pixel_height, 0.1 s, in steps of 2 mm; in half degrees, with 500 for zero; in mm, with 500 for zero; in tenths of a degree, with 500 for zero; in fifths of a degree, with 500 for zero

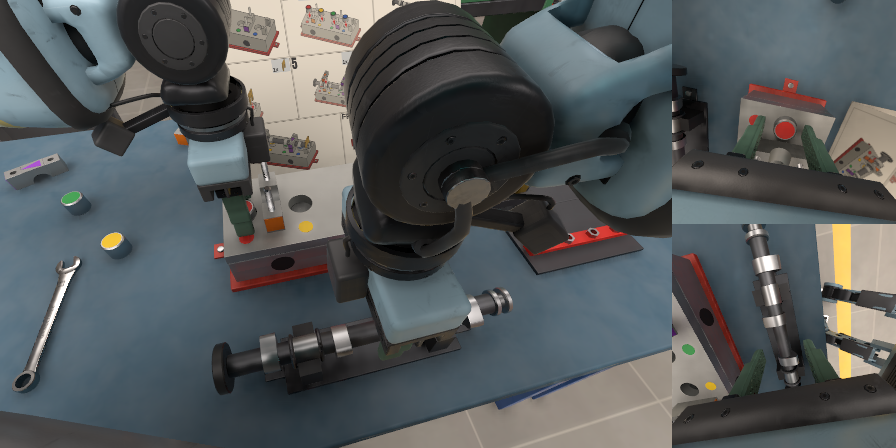R 40 287 123, 0 100 0, 24 0 -97, 54. L -116 299 267, -1 100 0, -23 0 97, 51. Base. Head 8 51. Camera 1231, 0 78 63, 100 0 0

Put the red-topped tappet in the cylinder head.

R378313472 L239203469500500500501 B500500500
